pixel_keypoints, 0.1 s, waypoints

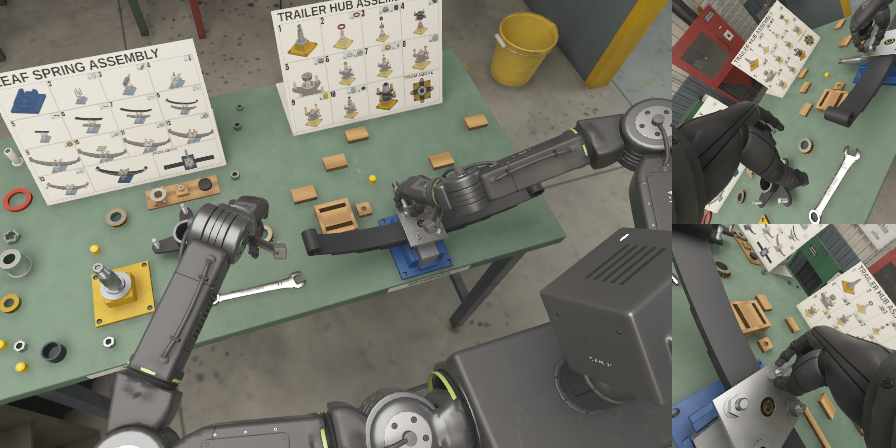R 150 -28 1021, -2 48 88, -67 -66 34, 3, tips 7 28 104, 17 51 106, 6 37 62, -9 35 55, -18 33 50. L -134 16 849, -3 49 87, -14 86 -48, 45, tips 13 0 104, 13 -79 106, 6 -37 62, -8 -34 55, -18 -33 50. Base. Camera 988, 3 -48 -88

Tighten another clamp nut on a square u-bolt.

R580431500572483501566476499t507502499i496497499m500500499r500500499l500500500 L415458500419535502426491498t500500500i500500500m500500499r500500499l500500500 B500501500
